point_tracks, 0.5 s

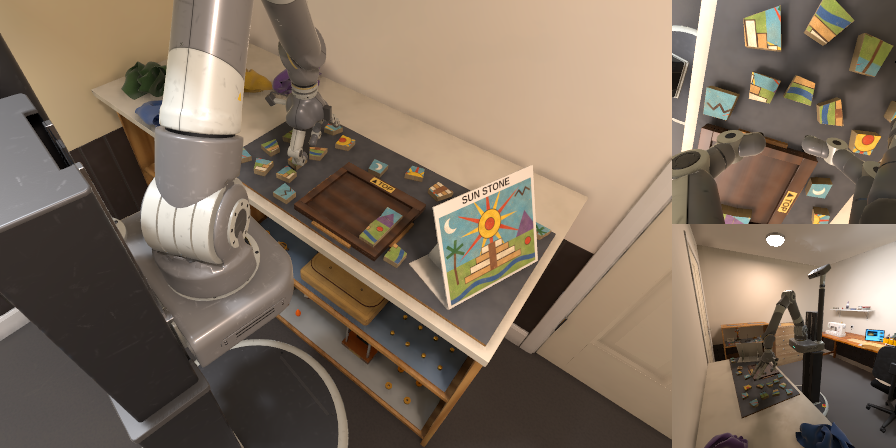R -74 -192 1083, -1 64 77, 37 -71 60, 41, tips 0 -33 158, 30 125 157, 0 31 160, -30 125 157. Base. Camera 1570, 3 -67 -74
0: (305.1, 111.8, 0.990)
1: (302.3, 157.4, 1.064)
2: (311.8, 143.3, 1.101)
3: (0.000, -0.033, 0.158)
4: (0.030, 0.125, 0.157)
5: (0.000, 0.031, 0.160)
6: (-0.030, 0.125, 0.157)
base: (0.000, 0.000, 0.000)

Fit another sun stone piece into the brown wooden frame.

0: (267.6, 96.2, 1.055)
1: (263.8, 138.0, 1.136)
2: (282.7, 130.1, 1.158)
4: (0.030, 0.125, 0.158)
6: (-0.030, 0.125, 0.156)
